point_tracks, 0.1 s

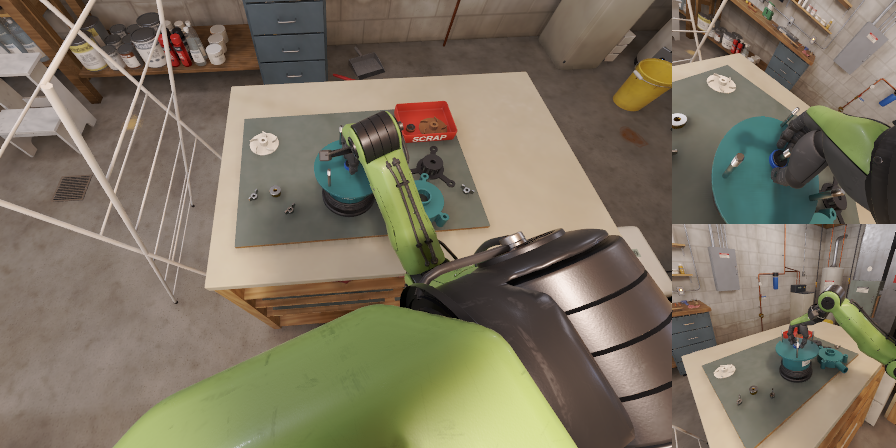R 36 -148 679, 0 42 91, -10 -90 42, 30, tips 15 24 124, 24 70 126, 6 69 125, -10 43 57. Base. Head -24 63. Camera 694, 0 -45 -89
0: (353.2, 123.4, 0.570)
1: (351.6, 169.4, 0.668)
2: (348.9, 152.3, 0.689)
3: (0.015, 0.024, 0.124)
4: (0.024, 0.070, 0.126)
5: (0.006, 0.069, 0.125)
6: (-0.010, 0.043, 0.057)
base: (0.000, 0.000, 0.000)
head: (-0.414, 1.101)

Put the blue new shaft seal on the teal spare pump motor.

0: (354.2, 112.7, 0.544)
1: (352.4, 162.9, 0.642)
2: (349.4, 142.4, 0.665)
3: (0.015, 0.020, 0.124)
4: (0.024, 0.073, 0.125)
5: (0.006, 0.073, 0.125)
6: (-0.010, 0.042, 0.062)
